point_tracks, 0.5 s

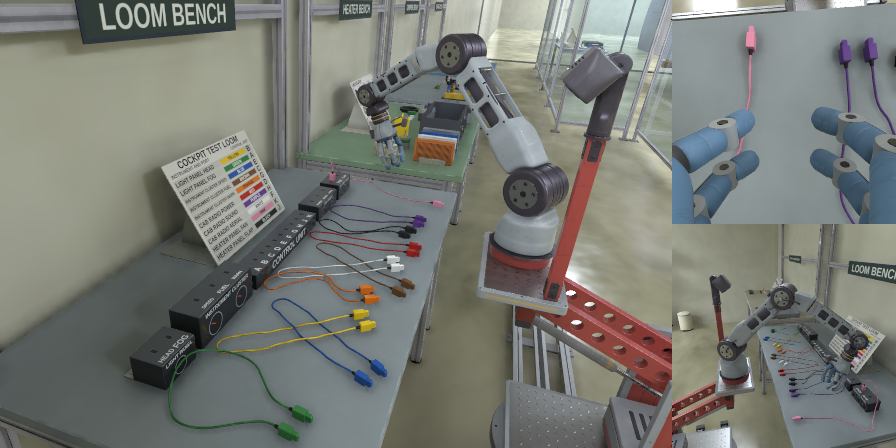R 211 -219 1661, 35 91 24, -39 37 -84, 42, tips 18 -29 146, 18 29 147, -18 29 147, -18 -29 147. Base. Camera 679, 4 -90 -44
0: (383.3, 129.1, 1.633)
1: (396.7, 159.0, 1.687)
2: (391.8, 163.6, 1.635)
3: (0.018, -0.029, 0.146)
4: (0.018, 0.029, 0.147)
5: (-0.018, 0.029, 0.147)
6: (-0.018, -0.029, 0.147)
base: (0.000, 0.000, 0.000)

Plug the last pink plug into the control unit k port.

0: (399.6, 148.0, 1.661)
1: (423.2, 171.6, 1.689)
2: (418.5, 176.6, 1.638)
